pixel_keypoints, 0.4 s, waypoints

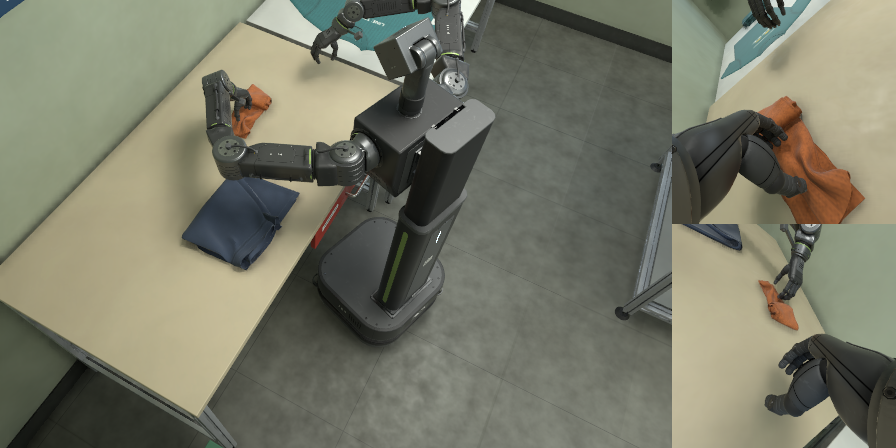R -37 -579 1799, -5 52 85, -95 23 -20, 38, tips 13 14 104, 18 65 105, 3 64 105, -10 65 102, -24 67 92. L -312 -376 1724, -3 62 79, -39 72 -58, 54, tips 12 -5 105, 17 -73 106, 3 -72 106, -10 -74 102, -23 -75 92. Base. Camera 2158, 5 -52 -86

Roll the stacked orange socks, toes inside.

R490210500495251499482255501t500500500m500500500r500500500l500500500 L404279496403333497412317494t501496500i500502500m500503499r500503500l500503500 B500500500
